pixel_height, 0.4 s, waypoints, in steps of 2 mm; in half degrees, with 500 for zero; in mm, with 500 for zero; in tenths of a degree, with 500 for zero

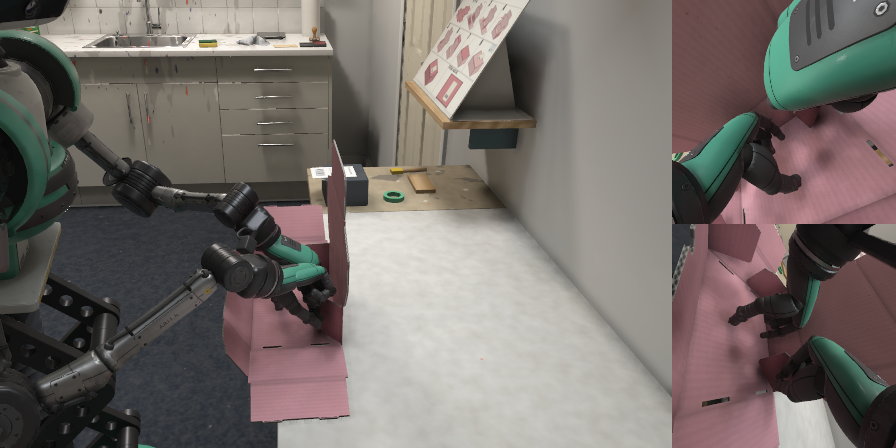R -26 568 813, 48 88 0, 43 -23 88, 0, tips 14 38 125, 18 50 125, 7 44 73, -10 40 65, -21 39 59. L -60 598 902, 0 100 0, -99 0 -10, 40, tips 14 -8 125, 15 -83 125, 6 -44 71, -10 -40 63, -21 -40 57. Base. Camera 1415, 0 43 90, 100 -1 0

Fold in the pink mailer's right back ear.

R321310423493499510500t500503499i499501500m500500500r500500500l500500499 L299305405500500501501t501500500i501498500m500500496r500500498l500500498 B500500500
